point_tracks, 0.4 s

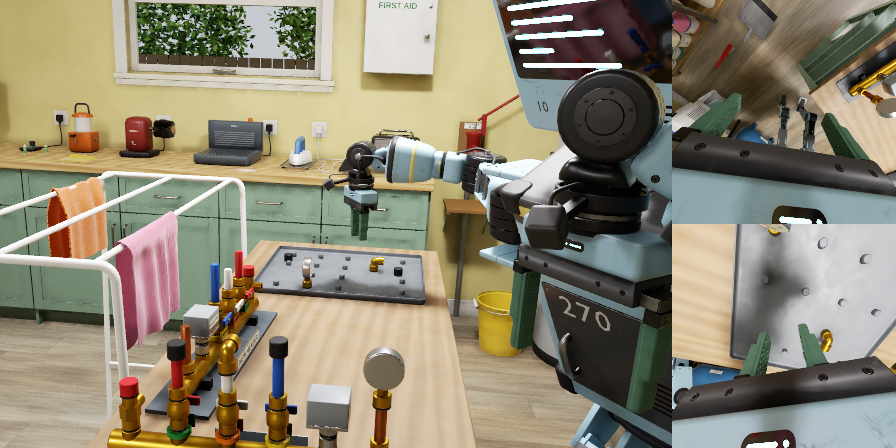R 60 25 1569, -3 97 24, -37 -23 90, 39. L 205 118 509, -3 97 25, -50 -23 83, 110. Base. Camera 556, 4 -97 -25
0: (359.6, 187.8, 1.540)
1: (362.5, 235.4, 1.542)
2: (353.4, 229.8, 1.595)
10: (595.0, 224.9, 0.479)
11: (517.6, 331.4, 0.563)
12: (646.3, 396.6, 0.455)
base: (0.000, 0.000, 0.000)

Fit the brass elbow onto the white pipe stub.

0: (370.6, 192.6, 1.613)
1: (370.2, 238.1, 1.614)
2: (367.1, 232.4, 1.671)
10: (594.7, 225.0, 0.479)
11: (517.5, 331.6, 0.563)
12: (646.1, 396.7, 0.455)
